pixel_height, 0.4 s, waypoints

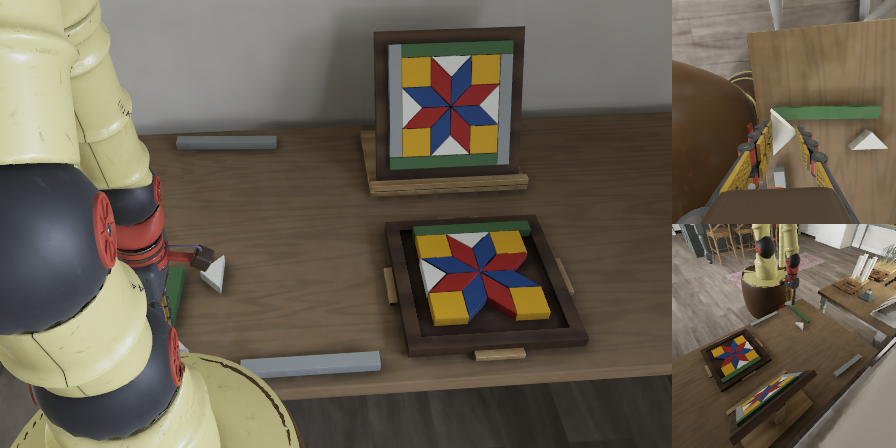R -256 785 578, -2 100 -1, -3 0 100, 38. Base. Camera 870, 0 70 72, 100 0 0

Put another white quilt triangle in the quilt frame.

R264318086500499498494 B500500500
